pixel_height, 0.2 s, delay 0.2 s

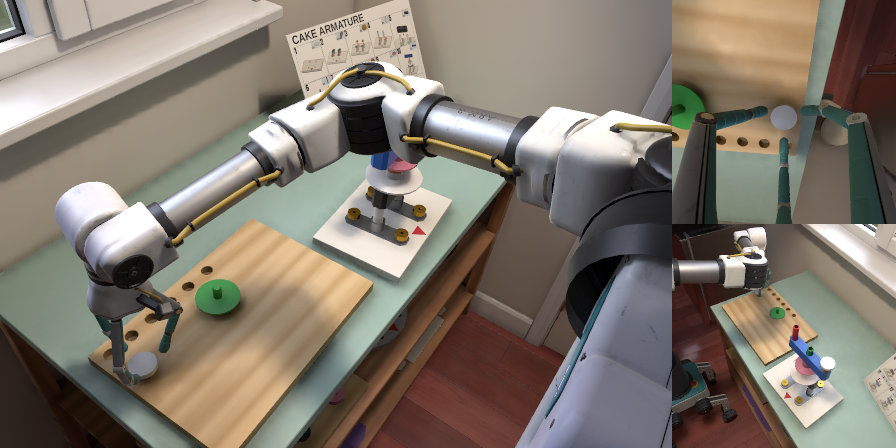R -256 765 488, 0 100 0, -85 0 -53, 57, tips 0 -35 199, 30 17 199, -30 17 199. Base. Camera 830, 5 69 73, 100 -7 0

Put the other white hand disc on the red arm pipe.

R142362046500500500501t500500500i500500500m501500500
